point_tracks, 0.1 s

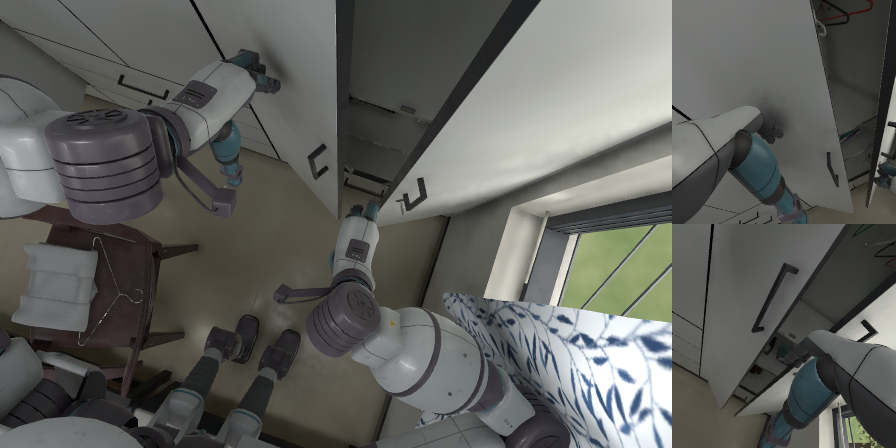R 29 40 847, 1 9 100, 33 -94 9, 119, tips 21 -14 152, 30 130 154, 6 130 155. L -120 -132 608, 11 10 99, -31 95 -6, 119, tips 21 14 152, 30 -130 154, 6 -130 154. Camera 2051, -1 -9 -100
0: (352.1, 240.4, 0.728)
1: (338.4, 277.7, 0.841)
2: (361.7, 210.3, 0.853)
3: (0.021, -0.014, 0.152)
4: (0.030, 0.130, 0.154)
5: (0.006, 0.130, 0.155)
10: (216.5, 94.2, 0.490)
11: (232.8, 175.0, 0.604)
12: (265.4, 82.2, 0.613)
13: (0.021, 0.014, 0.152)
14: (0.030, -0.130, 0.154)
15: (0.006, -0.130, 0.154)

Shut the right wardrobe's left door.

0: (349.8, 235.0, 0.760)
1: (337.4, 271.1, 0.875)
2: (359.9, 206.2, 0.885)
10: (215.8, 84.6, 0.502)
11: (247.6, 167.2, 0.614)
12: (276.0, 74.1, 0.619)
